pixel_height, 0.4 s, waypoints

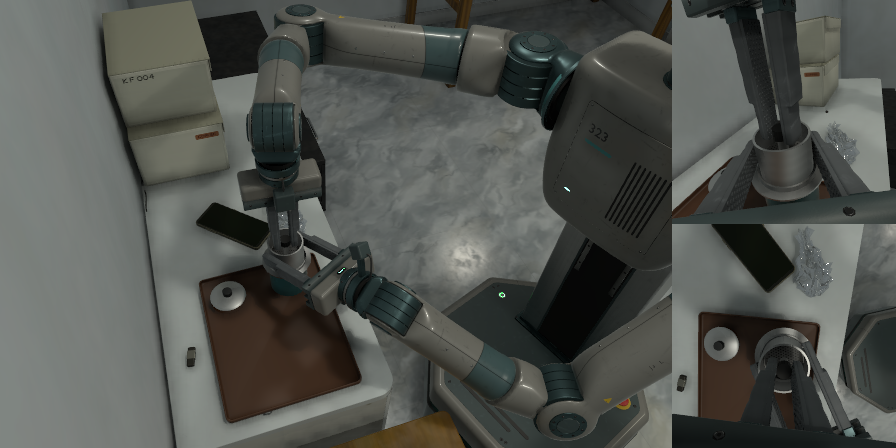R -88 774 638, 0 100 0, 96 0 27, 19. L -90 804 641, -72 24 65, 67 0 74, 65. Camera 913, 0 75 66, 100 -1 0

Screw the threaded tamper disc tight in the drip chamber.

R284238139500500500515 L284248108500500500489
